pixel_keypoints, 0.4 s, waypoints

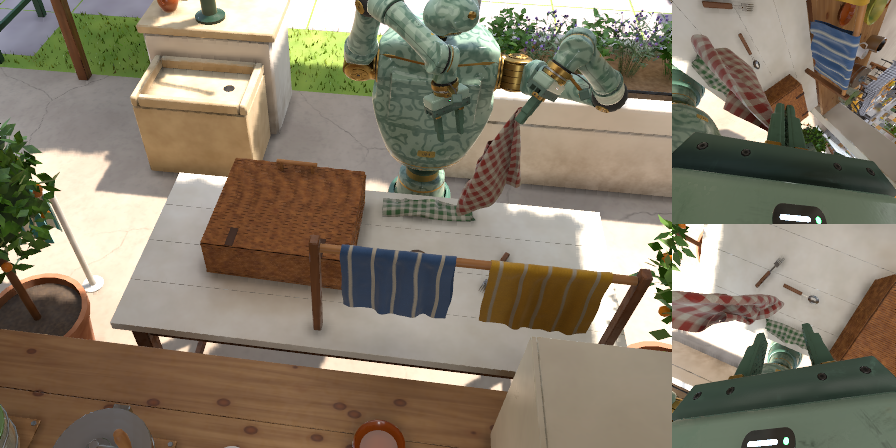R 306 -243 1653, 21 79 58, -89 40 -22, 50. L 470 -268 1569, -52 75 41, -58 4 -82, 2. Base. Camera 1474, 0 -68 -73

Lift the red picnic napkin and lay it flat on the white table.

R597296507614349505597365502 L714281500682341498685342502 B500500500
